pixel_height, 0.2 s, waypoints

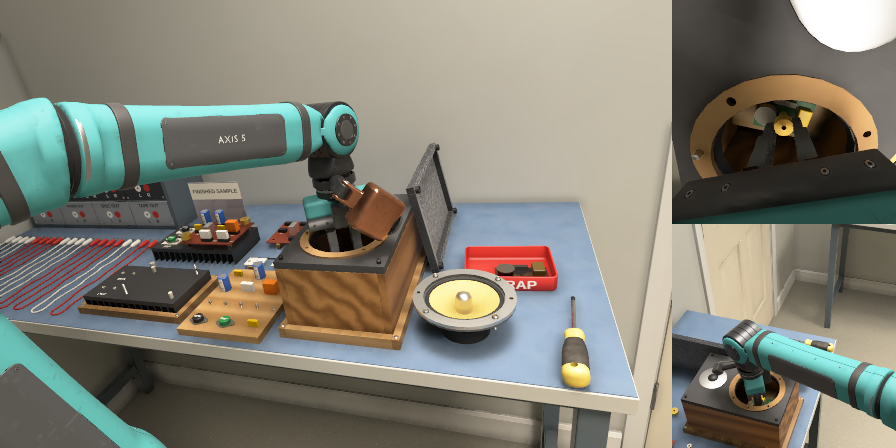R -38 382 677, 2 100 -8, 99 0 17, 24. Camera 476, -6 42 91, 99 15 0

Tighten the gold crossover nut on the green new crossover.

R347260092500570500515
